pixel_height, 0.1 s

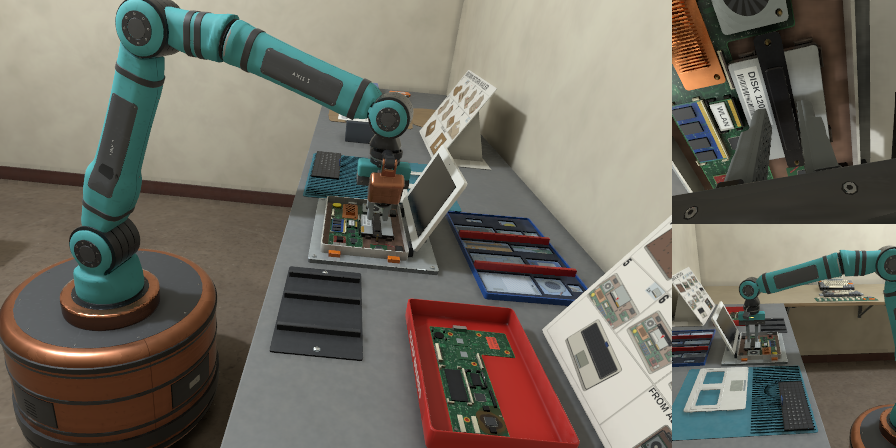R 135 441 1007, 1 100 0, 100 -1 -2, 23. Camera 478, 4 43 90, 100 -9 0

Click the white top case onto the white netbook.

R377202048496482497500
